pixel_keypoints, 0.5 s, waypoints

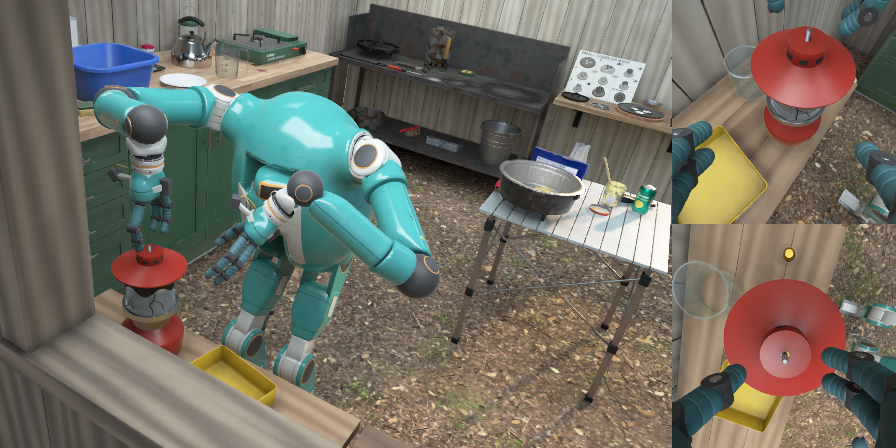R -376 21 1154, -14 86 49, 21 -46 87, 60, tips 0 -39 146, 12 38 146, -12 38 147. L -240 68 1171, -77 59 25, -10 -49 86, 113, tips 0 66 146, 12 -65 147, -12 -64 147. Base. Camera 912, 13 -87 -48

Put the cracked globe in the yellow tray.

R312462517305552519323526514t500502500i500497500m500497500 L426497500385524498380575503t500500500m500500500
